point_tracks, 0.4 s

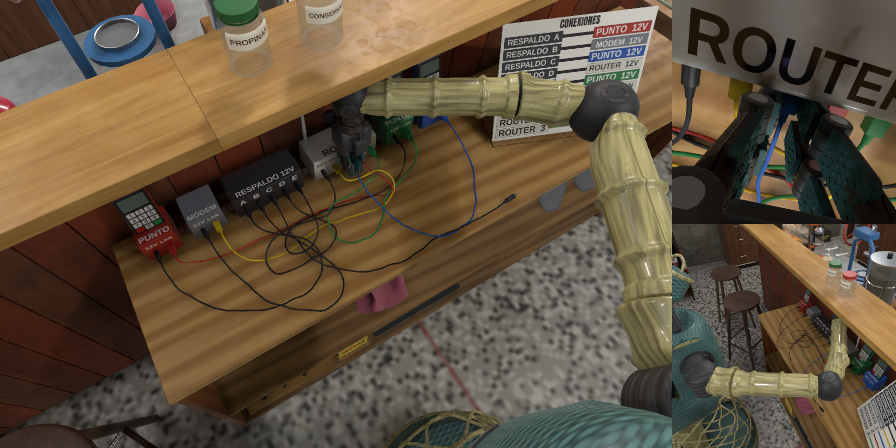R 40 -153 1120, 3 48 88, 87 -45 21, 14. Base. Camera 958, -3 -48 -88
0: (350.4, 131.6, 1.015)
1: (344.8, 165.6, 1.117)
2: (356.3, 160.0, 1.124)
base: (0.000, 0.000, 0.000)

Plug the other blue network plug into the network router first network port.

0: (349.7, 131.7, 1.016)
1: (342.1, 167.2, 1.115)
2: (358.7, 159.1, 1.125)
